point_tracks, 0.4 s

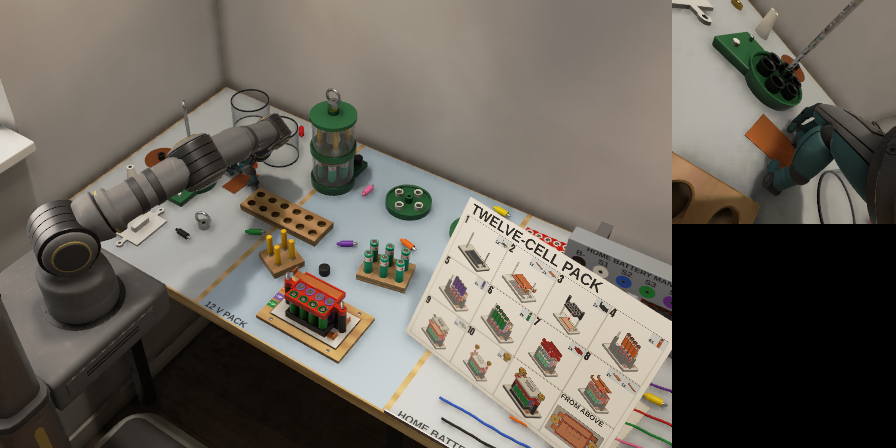R -226 -102 1849, 0 72 69, -78 -44 46, 30, tips 13 10 91, 13 69 91, 5 37 62. Base. Camera 2029, 0 -72 -69
0: (235.2, 139.5, 1.766)
1: (247.4, 184.2, 1.838)
2: (232.1, 175.5, 1.861)
3: (0.013, 0.010, 0.091)
4: (0.013, 0.069, 0.091)
5: (0.005, 0.037, 0.062)
base: (0.000, 0.000, 0.000)

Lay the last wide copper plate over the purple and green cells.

0: (235.1, 141.0, 1.769)
1: (246.4, 185.0, 1.842)
2: (233.1, 177.4, 1.862)
3: (0.014, 0.015, 0.090)
4: (0.014, 0.064, 0.091)
